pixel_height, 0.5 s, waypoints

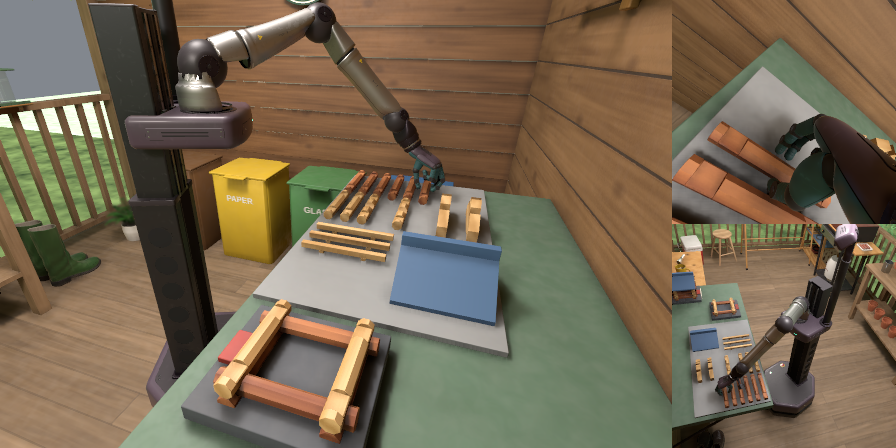R 302 398 1077, 0 100 -1, 95 0 -32, 32, tips 16 23 124, 24 70 126, 6 70 125, -10 40 66, -21 39 59. Base. Camera 438, 1 45 89, 100 -2 0

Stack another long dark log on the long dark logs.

R425187034500500500491t499504500i500494500m500495500r500500500l500500500 B500499500
